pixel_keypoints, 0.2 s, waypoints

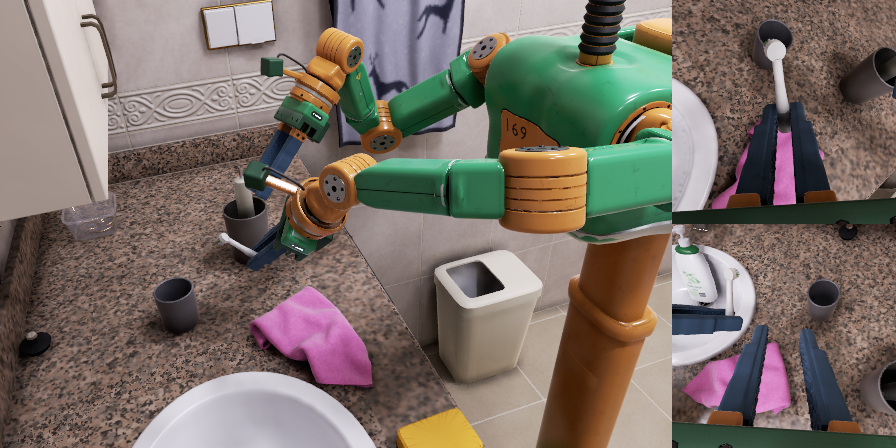R -111 -54 825, -51 86 5, -47 -33 82, 28. L -107 45 782, -54 40 74, 16 -82 56, 11. Camera 642, -5 -83 -56

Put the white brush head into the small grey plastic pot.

R451332459425457462412446464 L465506511423545506420564514
